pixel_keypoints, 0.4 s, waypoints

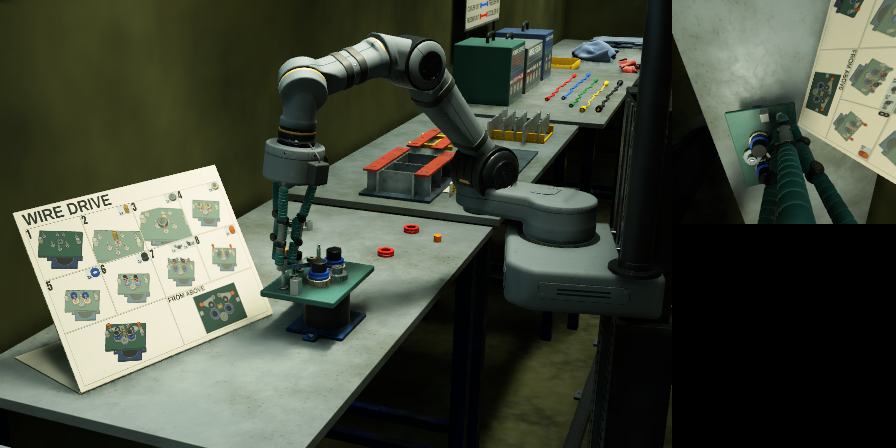R -92 54 1617, -12 95 27, -96 -5 -27, 16. Base. Camera 699, 1 -95 -31

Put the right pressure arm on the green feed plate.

R455425498456526497439524499 B500500500
